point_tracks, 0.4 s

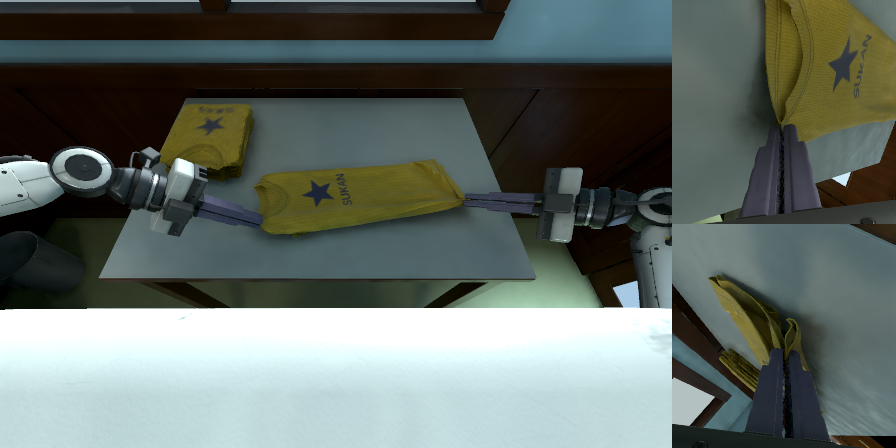R 296 -52 544, -77 -13 63, -13 99 4, 3. L -169 -8 520, 72 25 65, 59 -71 -38, 2. Base. Head 0 60. Camera 1256, 0 -50 -87
0: (541.3, 203.7, 0.469)
1: (471.4, 194.1, 0.544)
2: (469.7, 204.7, 0.545)
10: (191.0, 201.9, 0.442)
11: (256.4, 215.5, 0.516)
12: (251.4, 223.1, 0.524)
base: (0.000, 0.000, 0.000)
head: (-0.002, 1.050)

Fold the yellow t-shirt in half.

0: (541.0, 218.2, 0.471)
1: (471.2, 208.2, 0.547)
2: (469.9, 217.2, 0.548)
10: (193.6, 216.9, 0.447)
11: (257.7, 228.3, 0.522)
12: (253.3, 234.9, 0.529)
